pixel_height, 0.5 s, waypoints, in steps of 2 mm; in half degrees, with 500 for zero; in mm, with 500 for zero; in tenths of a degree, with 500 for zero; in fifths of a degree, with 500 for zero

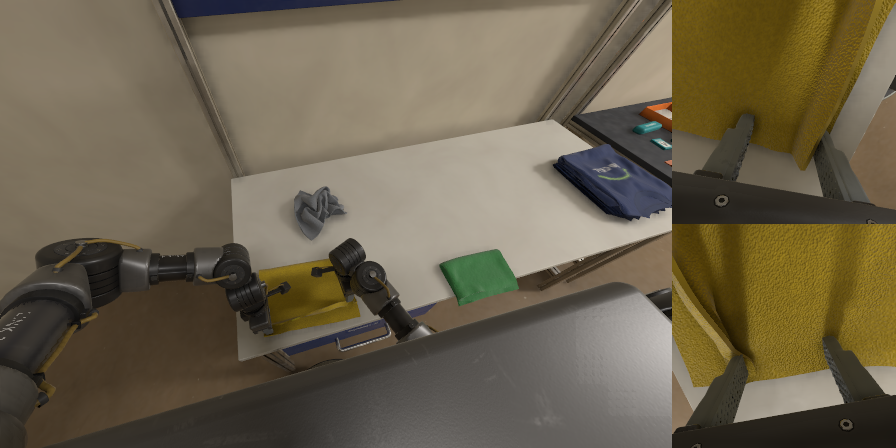R 30 761 290, 0 100 -2, -31 2 95, 68. L -207 763 189, 2 100 -7, 32 -7 -95, 53. Base. Head -14 54. Camera 1603, 0 81 58, 100 0 0

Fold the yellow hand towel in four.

R345291419502500500519 L267323419502500501513 B500500500 E500500
